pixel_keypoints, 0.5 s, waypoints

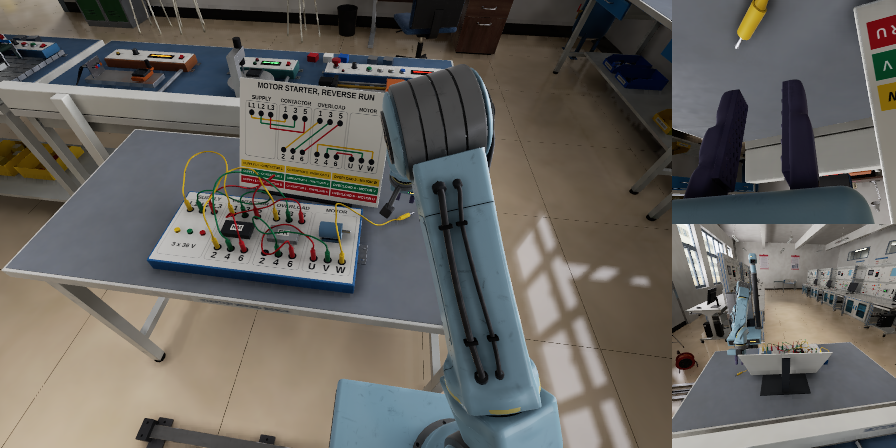R 168 -73 832, 9 38 92, -95 -23 19, 24. Base. Head 8 50. Camera 1479, 0 -64 -77

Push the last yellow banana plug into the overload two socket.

R554420533564469509553454526 B500500500
